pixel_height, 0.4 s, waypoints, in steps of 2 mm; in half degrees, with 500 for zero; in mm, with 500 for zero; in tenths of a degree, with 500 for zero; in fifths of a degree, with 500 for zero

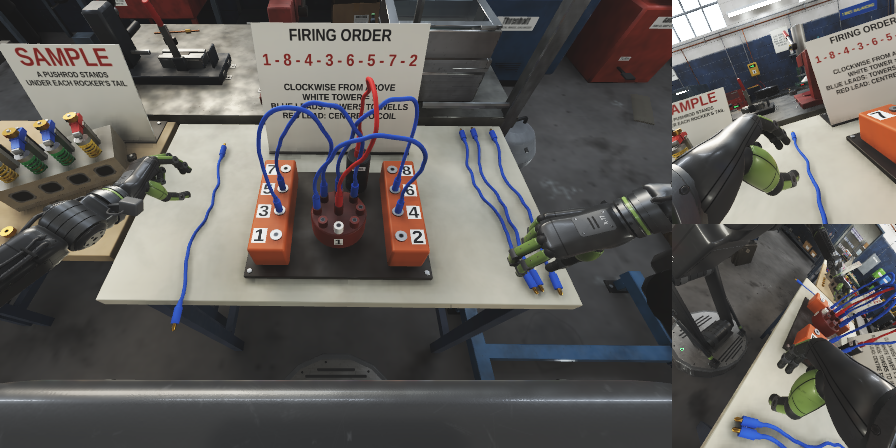R 354 455 204, 0 100 0, -100 0 -1, 40, tips 15 19 124, 24 75 126, 6 75 125, -10 40 66, -21 39 60. L -345 483 424, 38 80 47, 10 47 -88, 40, tips 15 -19 124, 23 -74 125, 7 -74 125, -10 -40 66, -21 -39 60. Base. Head 0 57. Camera 1428, 0 84 54, 100 0 0

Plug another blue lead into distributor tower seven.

R536265486500500500501t500499500i500500500m500500500r500500499l500500500 L169207472503543525501t500501500i500500500m500500500r500500500l501500499 B500500500
